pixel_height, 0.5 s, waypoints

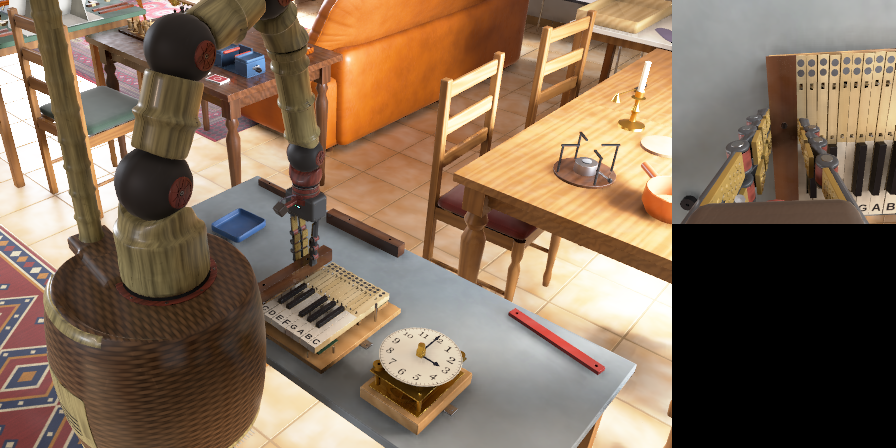R -54 998 1398, 1 100 -1, 73 -1 -68, 29. Base. Camera 1095, 1 54 84, 100 -2 0

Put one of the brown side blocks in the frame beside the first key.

R306258085500499500472 B500500500
